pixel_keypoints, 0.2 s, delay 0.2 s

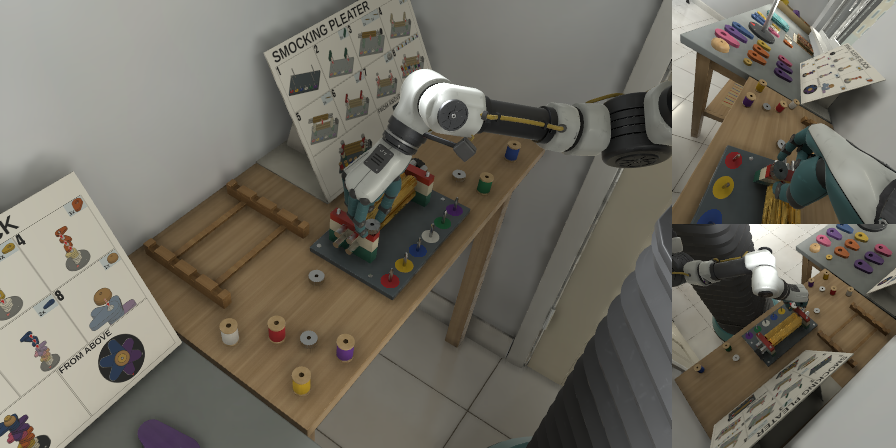R 58 -1 976, -4 70 71, -79 42 -45, 17, tips 10 24 125, 20 67 126, 7 45 70, -10 41 62, -21 40 56. Base. Camera 789, 3 -70 -71

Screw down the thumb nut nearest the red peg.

R540413500539495496529502504t496516499i506484498m500500499r500500499l500500500 B500500500
